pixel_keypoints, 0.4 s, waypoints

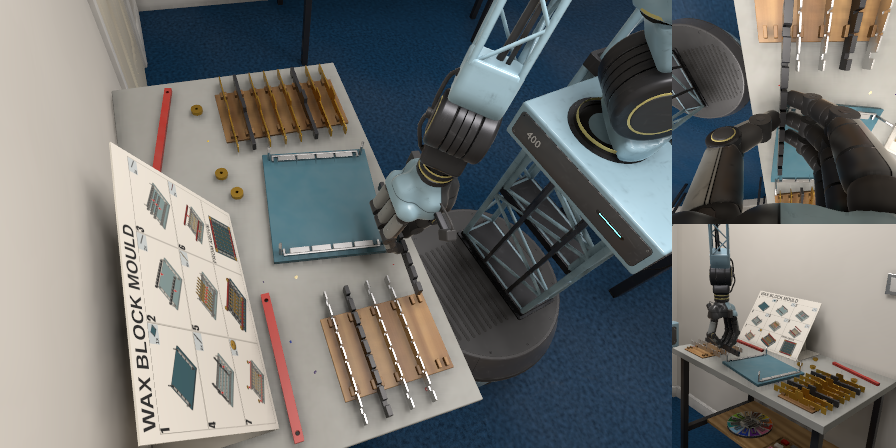R 118 12 843, -19 52 83, -95 11 -28, 2, tips 0 -16 175, 30 10 178, 0 10 178, -30 10 178. Camera 1610, 11 -50 -86

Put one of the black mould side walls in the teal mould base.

R550372579537431569529432572t500518492i500488495m500489495r500489496
